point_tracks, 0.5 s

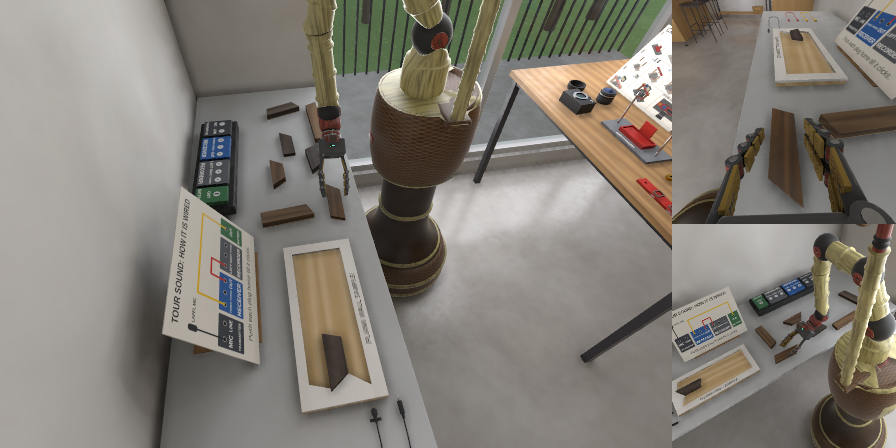R -4 -116 1268, 7 100 -3, -99 7 -12, 64. Base. Camera 960, 0 -64 -77
0: (331.4, 155.3, 1.272)
1: (345.7, 188.8, 1.274)
2: (321.9, 190.2, 1.263)
base: (0.000, 0.000, 0.000)

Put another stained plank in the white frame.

0: (331.5, 160.5, 1.289)
1: (342.2, 193.8, 1.290)
2: (325.7, 194.8, 1.283)
